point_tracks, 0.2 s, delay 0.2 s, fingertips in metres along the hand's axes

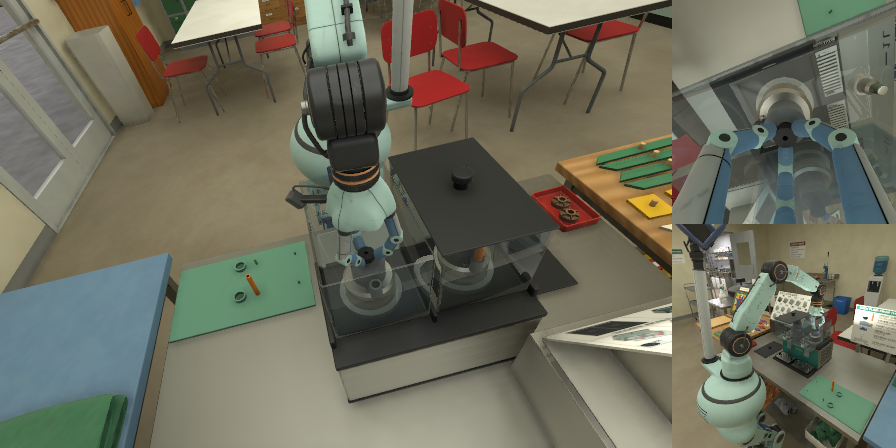R 48 45 520, 15 70 70, 62 -62 48, 21, tips 0 -18 146, 18 8 146, -14 10 146. Base. Camera 1418, -15 -70 -70
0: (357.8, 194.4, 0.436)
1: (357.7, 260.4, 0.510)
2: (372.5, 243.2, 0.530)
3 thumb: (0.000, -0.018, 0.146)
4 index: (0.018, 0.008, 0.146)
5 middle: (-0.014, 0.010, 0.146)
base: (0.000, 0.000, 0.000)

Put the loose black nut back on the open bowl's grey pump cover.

0: (356.8, 194.3, 0.436)
1: (356.2, 252.0, 0.522)
2: (372.6, 251.2, 0.518)
3 thumb: (0.000, -0.007, 0.140)
4 index: (0.000, 0.001, 0.136)
5 middle: (0.001, 0.000, 0.137)
